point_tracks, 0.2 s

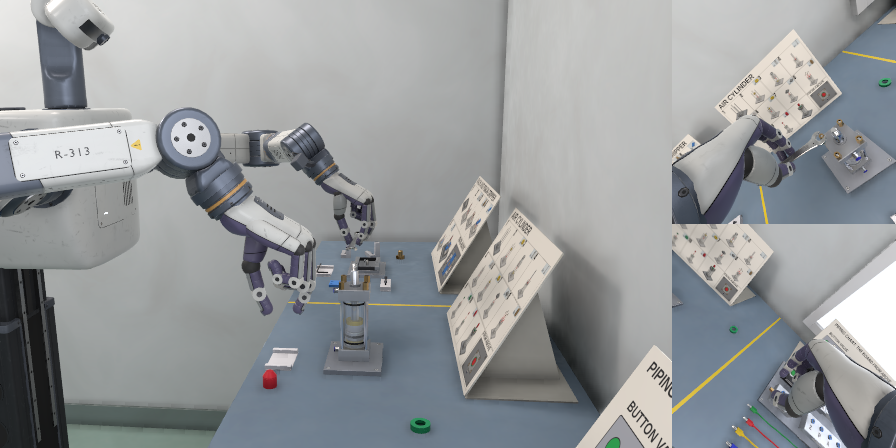R -65 97 741, 1 98 21, 100 -2 9, 12, tips 15 28 124, 16 66 126, 7 44 74, -10 40 66, -22 39 60. L 40 29 1266, 5 98 19, -98 1 21, 6, tips 15 -35 125, 24 -56 126, 7 -55 126, -10 -43 56, -22 -42 51. Base. Camera 517, -1 -98 -20
0: (279.2, 205.3, 0.717)
1: (268.5, 303.0, 0.740)
2: (294.9, 302.1, 0.743)
3: (0.015, 0.028, 0.124)
4: (0.016, 0.066, 0.126)
5: (0.007, 0.044, 0.074)
6: (-0.010, 0.040, 0.066)
7: (-0.022, 0.039, 0.060)
10: (351.5, 179.3, 1.243)
11: (348.2, 236.9, 1.268)
12: (360.5, 236.8, 1.263)
13: (0.015, -0.035, 0.125)
14: (0.024, -0.056, 0.126)
15: (0.007, -0.055, 0.126)
16: (-0.010, -0.043, 0.056)
17: (-0.022, -0.042, 0.051)
base: (0.000, 0.000, 0.000)

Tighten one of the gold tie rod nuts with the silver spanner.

0: (279.3, 205.2, 0.717)
1: (268.5, 303.0, 0.740)
2: (294.9, 302.0, 0.743)
4: (0.015, 0.066, 0.126)
5: (0.006, 0.043, 0.073)
7: (-0.021, 0.039, 0.060)
10: (342.0, 179.2, 1.245)
11: (340.0, 236.8, 1.268)
12: (349.6, 236.4, 1.268)
13: (0.016, -0.051, 0.120)
14: (0.023, -0.051, 0.124)
15: (0.006, -0.045, 0.121)
17: (-0.021, -0.041, 0.052)
